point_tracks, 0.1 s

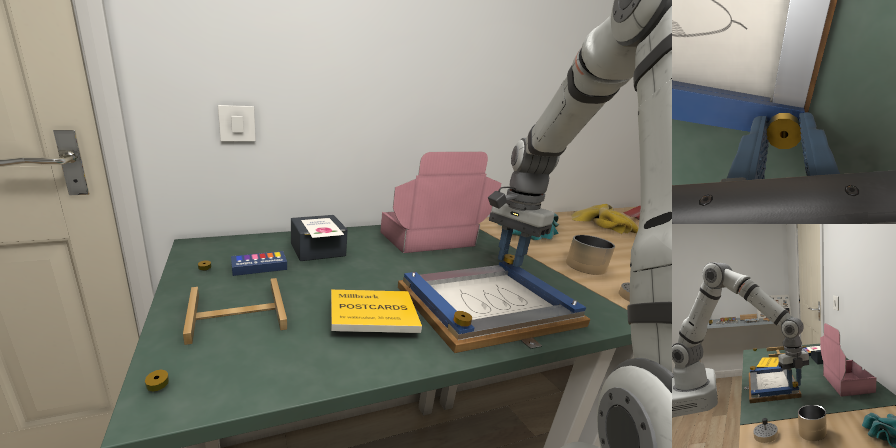R 388 75 756, -4 94 35, -53 -31 79, 25. Camera 376, 4 -93 -35
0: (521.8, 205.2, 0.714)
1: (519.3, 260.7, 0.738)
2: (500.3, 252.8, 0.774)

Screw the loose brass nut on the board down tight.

0: (522.8, 204.8, 0.714)
1: (514.9, 259.8, 0.740)
2: (505.5, 252.5, 0.774)
